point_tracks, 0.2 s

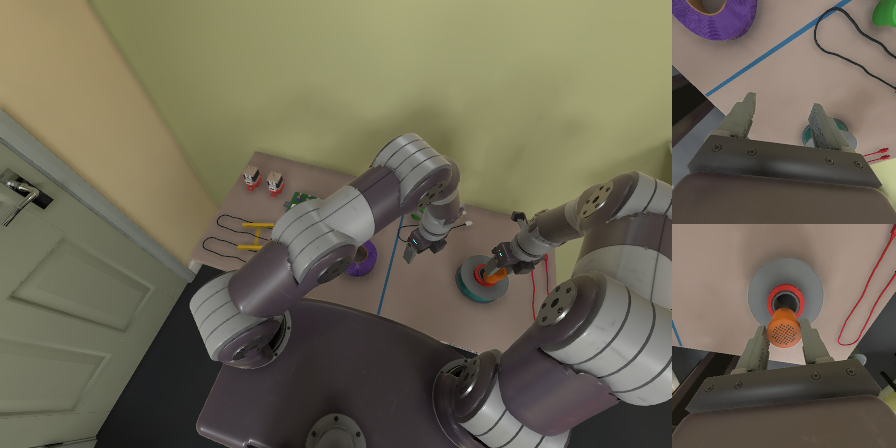R 442 123 801, 0 52 86, 100 -6 4, 45. L 239 77 840, 0 51 86, 85 -45 26, 75. Base. Camera 895, 0 -50 -86
0: (521.9, 249.0, 0.698)
1: (486.2, 269.2, 0.800)
2: (509.4, 267.6, 0.802)
10: (430.5, 229.5, 0.737)
11: (431.6, 242.3, 0.853)
12: (405.6, 258.1, 0.828)
base: (0.000, 0.000, 0.000)

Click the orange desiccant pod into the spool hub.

0: (520.2, 245.2, 0.712)
1: (487.4, 265.1, 0.815)
2: (506.1, 263.9, 0.816)
10: (430.3, 229.6, 0.737)
11: (431.5, 242.4, 0.853)
12: (405.4, 258.2, 0.828)
